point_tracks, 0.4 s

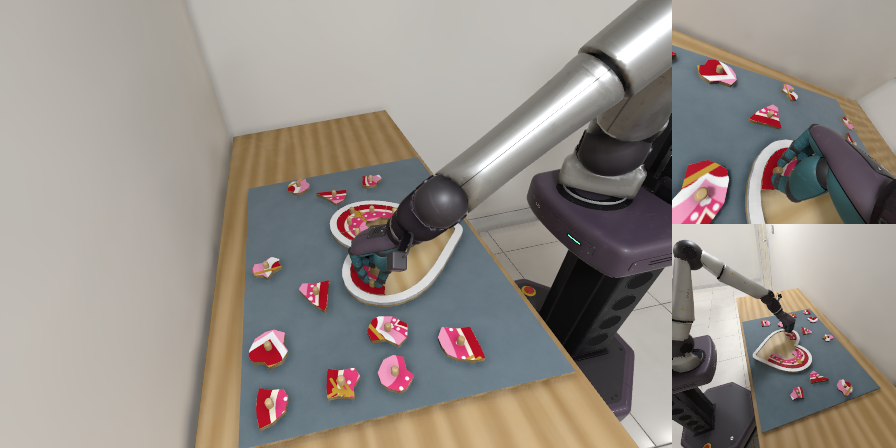R 69 107 670, 11 76 64, -87 -24 44, 4, tips 16 32 125, 16 57 126, 7 45 64, -10 42 58, -22 41 53. Base. Camera 561, -11 -76 -64
0: (367.1, 232.2, 0.593)
1: (376.1, 279.9, 0.665)
2: (365.0, 276.2, 0.675)
3: (0.016, 0.032, 0.125)
4: (0.016, 0.057, 0.126)
5: (0.007, 0.045, 0.064)
6: (-0.010, 0.042, 0.058)
7: (-0.022, 0.041, 0.053)
base: (0.000, 0.000, 0.000)

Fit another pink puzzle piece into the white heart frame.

0: (364.0, 226.3, 0.576)
1: (376.6, 277.2, 0.645)
2: (358.6, 271.4, 0.660)
3: (0.015, 0.025, 0.125)
4: (0.015, 0.068, 0.125)
5: (0.007, 0.042, 0.069)
6: (-0.010, 0.042, 0.060)
7: (-0.022, 0.040, 0.057)
